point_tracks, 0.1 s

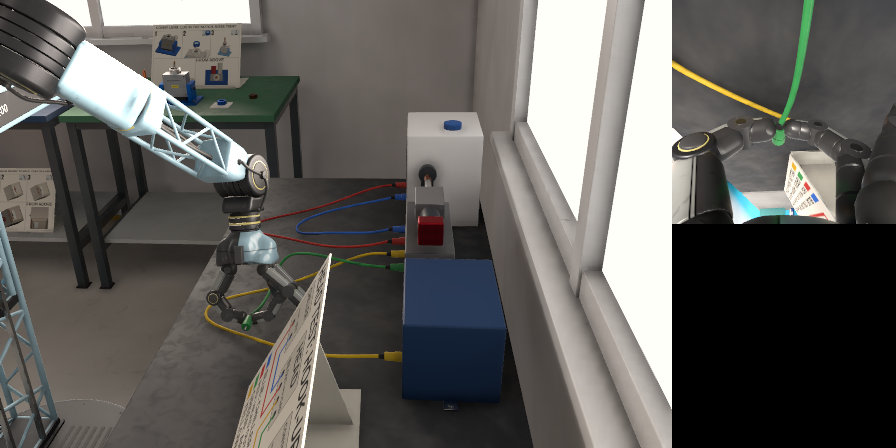R -160 187 1270, 6 100 7, 99 -5 -12, 7, tips 0 -21 157, 30 123 159, 0 10 160, -30 126 156. Camera 749, -4 -90 -43
0: (246.4, 258.5, 1.262)
1: (243.9, 321.3, 1.272)
2: (257.8, 320.7, 1.269)
3: (0.000, -0.021, 0.157)
4: (0.030, 0.123, 0.159)
5: (0.000, 0.010, 0.160)
6: (-0.030, 0.126, 0.156)

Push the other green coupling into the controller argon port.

0: (245.8, 252.6, 1.262)
1: (249.7, 315.8, 1.266)
2: (260.2, 314.3, 1.267)
3: (0.000, -0.001, 0.145)
4: (0.030, 0.126, 0.156)
5: (0.000, -0.021, 0.137)
6: (-0.030, 0.126, 0.155)
